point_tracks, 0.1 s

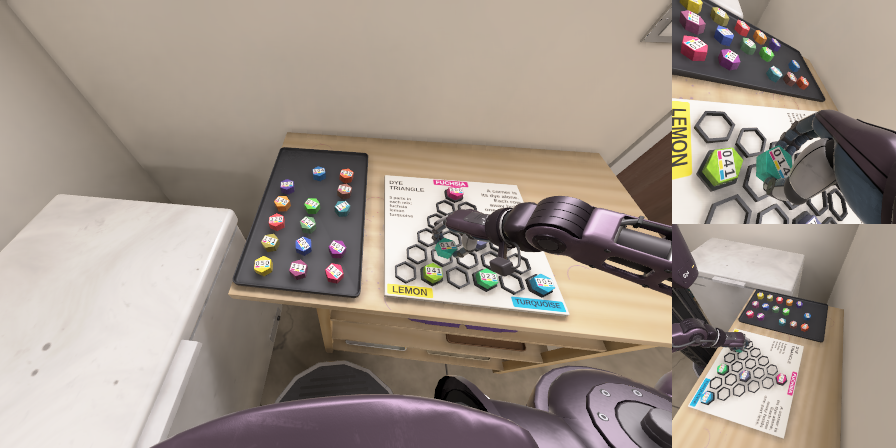R 233 45 527, 0 58 82, -59 -66 47, 31, tips 12 18 104, 20 61 105, 5 61 105, -8 35 48, -18 35 43. Base. Camera 1385, 0 -58 -82
0: (472.6, 209.0, 0.429)
1: (456.9, 253.5, 0.515)
2: (437.5, 236.4, 0.539)
3: (0.012, 0.018, 0.104)
4: (0.020, 0.061, 0.105)
5: (0.005, 0.061, 0.105)
6: (-0.008, 0.035, 0.048)
7: (-0.018, 0.035, 0.043)
base: (0.000, 0.000, 0.000)

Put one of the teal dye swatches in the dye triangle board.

0: (510.5, 219.6, 0.416)
1: (484.0, 261.1, 0.505)
2: (470.0, 247.6, 0.523)
3: (0.013, 0.032, 0.101)
4: (0.019, 0.054, 0.103)
5: (0.005, 0.055, 0.103)
6: (-0.009, 0.036, 0.047)
